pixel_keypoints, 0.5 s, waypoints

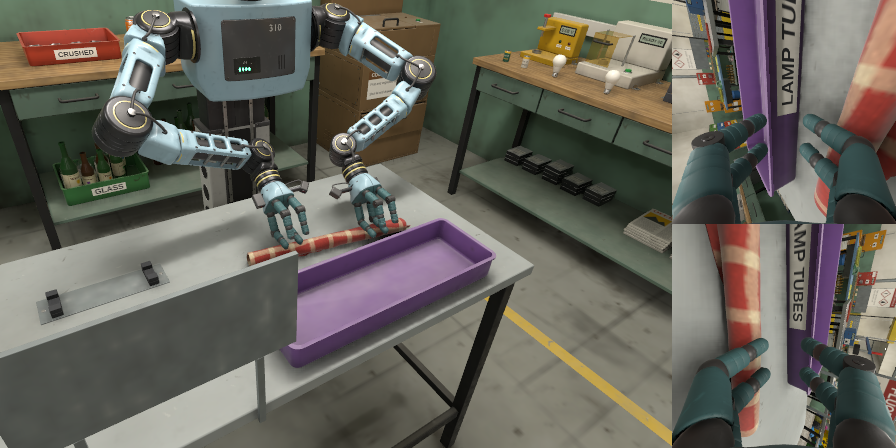R -94 28 1033, 43 86 -28, 34 -45 -83, 33, tips 18 -24 131, 19 25 131, -19 25 131, -19 -23 130. L 112 3 1095, 43 86 -28, -34 44 83, 37, tips 19 27 131, 19 -26 131, -19 -26 131, -19 26 132. Base. Camera 673, 6 -82 -56

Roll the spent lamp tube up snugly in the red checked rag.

R437454501455528504462512499t500495501i500501500m500501500r500495501 L525441499543510495552496501t500499499i500504500m500503499r500497498
